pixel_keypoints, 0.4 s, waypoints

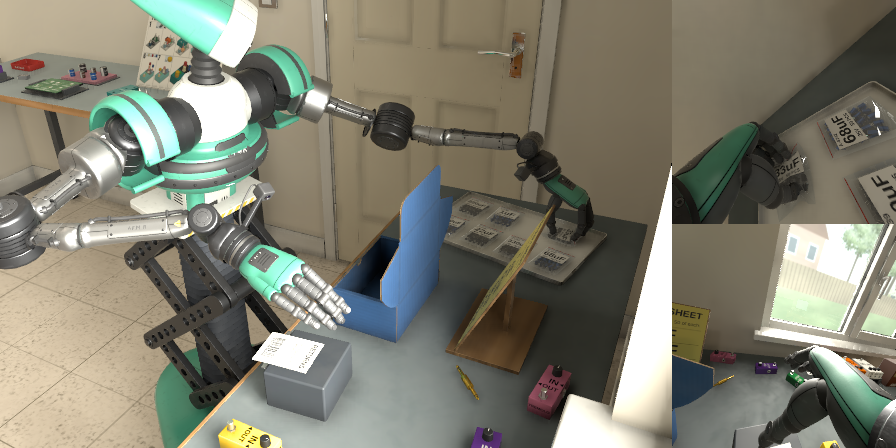R -23 128 1009, 60 70 39, 52 2 -85, 96, tips 15 -12 123, 21 106 124, 4 106 125, -13 107 122, -28 104 102. L 535 19 1490, 8 88 47, -83 -21 51, 35, tips 14 -17 125, 21 -66 126, 4 -67 126, -12 -66 122, -28 -65 109. Base. Camera 1598, -4 -87 -49

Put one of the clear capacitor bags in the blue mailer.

R436542500t500500500i500500500m500500500r500500500l500500500 L733443501721510497735515505t501496499i500510499m500508499r500508500l501508500 B500500500
